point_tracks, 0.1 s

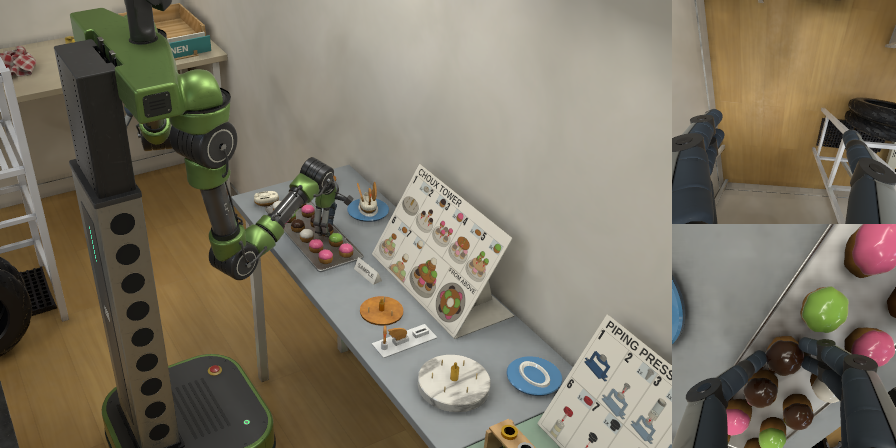R -28 9 2547, 1 83 55, -35 52 -78, 35, tips 0 -28 146, 12 24 147, -12 26 147. L -687 -315 2993, 1 83 55, -88 27 -40, 126, tips 0 75 145, 12 -74 147, -12 -74 147. Base. Camera 1444, -1 -83 -55
0: (325.3, 191.9, 2.481)
1: (329.1, 221.2, 2.569)
2: (322.5, 230.8, 2.525)
3: (0.000, -0.028, 0.146)
4: (0.012, 0.024, 0.147)
5: (-0.012, 0.026, 0.147)
10: (136.2, 103.1, 2.927)
11: (120.7, 138.8, 2.964)
12: (160.7, 129.4, 3.022)
13: (0.000, 0.075, 0.145)
14: (0.012, -0.074, 0.147)
15: (-0.012, -0.074, 0.147)
base: (0.000, 0.000, 0.000)

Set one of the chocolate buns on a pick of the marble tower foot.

0: (325.2, 191.7, 2.480)
1: (328.1, 222.3, 2.562)
2: (323.4, 229.3, 2.531)
3: (0.000, -0.022, 0.145)
4: (0.012, 0.023, 0.146)
5: (-0.012, 0.023, 0.146)
